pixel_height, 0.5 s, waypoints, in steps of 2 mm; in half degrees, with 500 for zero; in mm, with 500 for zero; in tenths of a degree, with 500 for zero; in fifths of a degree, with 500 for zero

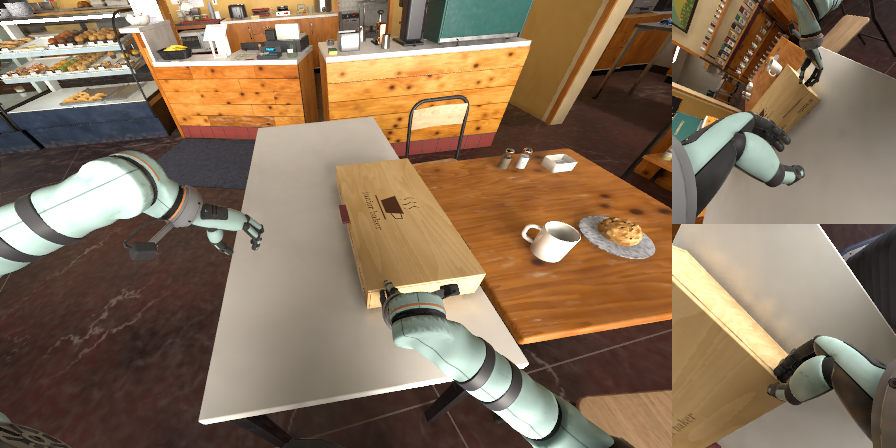R 91 497 302, -14 29 95, 1 96 -29, 12, tips 12 27 105, 18 51 106, 4 53 106. L -198 359 317, -5 99 12, -95 -1 -33, 33, tips 13 -18 105, 18 -63 105, 3 -63 105. Base. Head 17 36. Camera 1348, -3 69 72, 100 4 0

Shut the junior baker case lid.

R386289425500500500501t500500500i500501500m500499500 L240246494500500500501t500500500i500500500m500500500 B500500500
